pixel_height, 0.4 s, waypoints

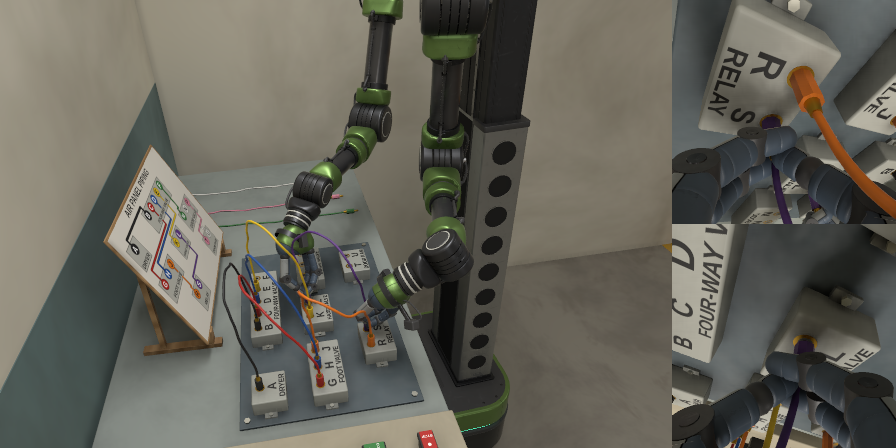R -117 746 887, 11 86 -50, 80 22 56, 0, tips 0 0 140, 12 -2 142, -12 2 143. L 23 746 790, -41 86 29, -83 -22 -51, 0, tips 0 1 142, 12 -1 144, -12 -12 148. Base. Camera 822, -3 54 84, 100 6 0

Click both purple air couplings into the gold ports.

R302291077501500500522t500481505i500519504m500520504 L366318076500500500500t500476483i500518489m500530483 B500500500
